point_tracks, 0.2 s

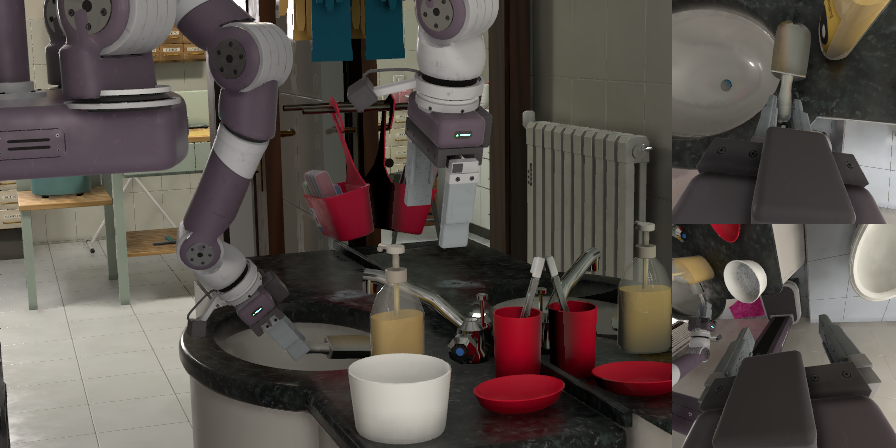R 105 -11 1184, -5 90 43, 28 42 -86, 94. L -60 178 1658, 58 68 44, 25 37 -89, 21. Camera 1377, -3 -98 -17
0: (445.4, 105.4, 1.133)
1: (415.9, 191.4, 1.233)
2: (454.6, 236.3, 1.135)
10: (244.8, 289.9, 1.605)
11: (297.7, 349.7, 1.640)
12: (291.7, 336.6, 1.677)

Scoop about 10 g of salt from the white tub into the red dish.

0: (445.1, 105.3, 1.133)
1: (415.5, 191.3, 1.233)
2: (454.3, 236.2, 1.135)
10: (242.2, 267.4, 1.614)
11: (288.9, 331.0, 1.648)
12: (286.9, 325.5, 1.667)
